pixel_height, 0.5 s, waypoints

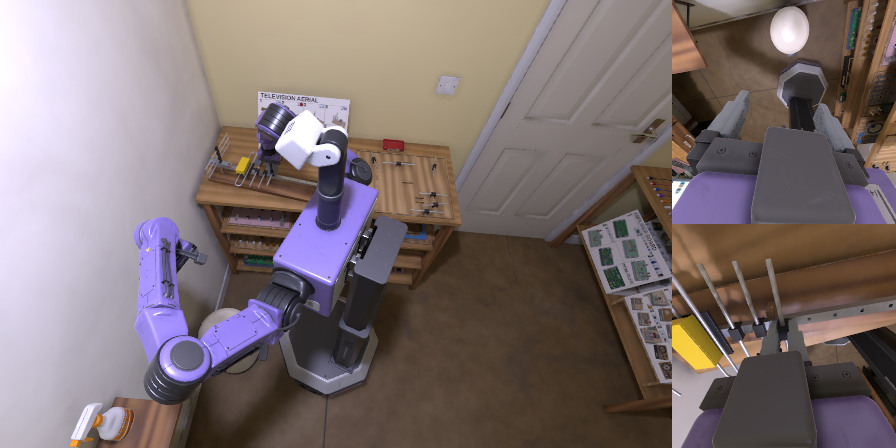R -214 1133 1029, 0 100 0, 98 0 -22, 15. L -380 911 421, 0 100 0, 41 0 91, 94. Base. Camera 1233, 5 83 55, 100 -6 0

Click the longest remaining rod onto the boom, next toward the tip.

R272172084500500500485 L184272323500500500500 B500500500
